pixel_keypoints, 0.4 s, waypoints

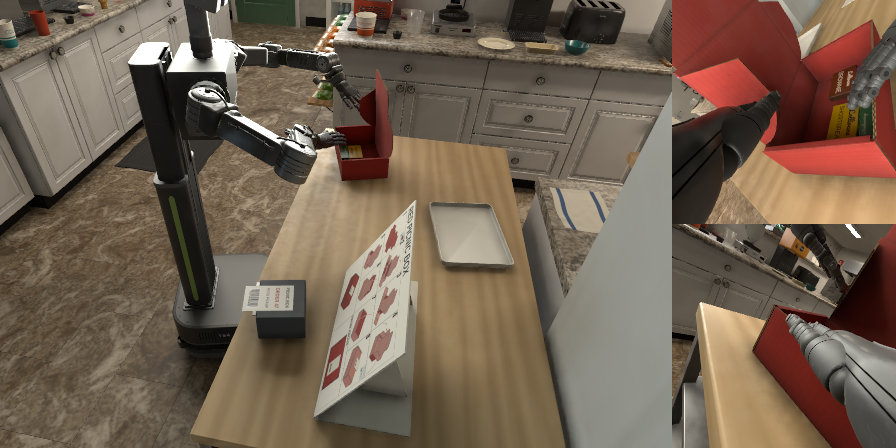R -44 -267 1662, 7 45 89, 75 -61 25, 24, tips 47 87 62, 23 121 81, 4 129 86, -15 120 84, -34 103 71. L 50 -421 1725, 12 85 51, -70 -30 65, 23, tips 46 -87 62, 24 -120 82, 0 -127 87, -15 -121 82, -33 -104 71. Base. Camera 1757, 3 -77 -63

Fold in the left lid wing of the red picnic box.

R485362502484397503491389501t500500500i500494506m500499501r499497504l498499501 L510296466508343470521344471i499500499m505498498r500500500l500500501 B500500500
